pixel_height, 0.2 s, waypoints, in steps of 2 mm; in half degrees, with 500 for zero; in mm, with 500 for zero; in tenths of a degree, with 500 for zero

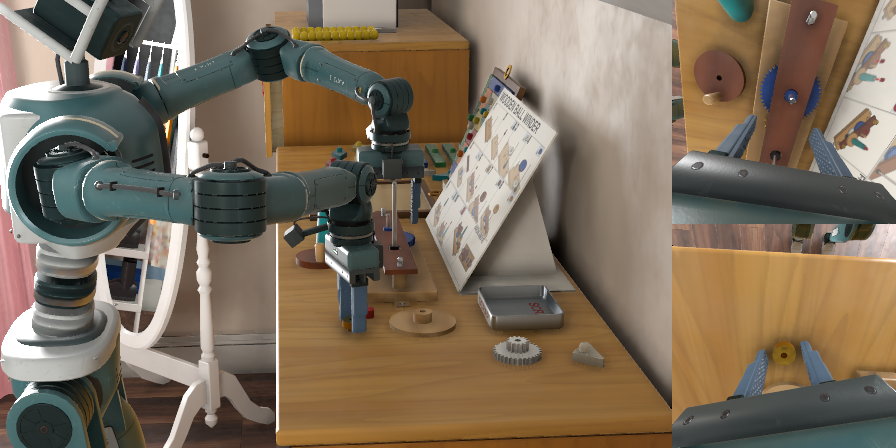R 16 611 1564, 1 100 -2, -33 2 95, 46. L 86 540 1860, 0 100 1, 100 0 5, 74. Base. Camera 1660, 0 28 96, 100 1 0

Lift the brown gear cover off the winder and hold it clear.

R352317524 L390226551500500500500 B500500500
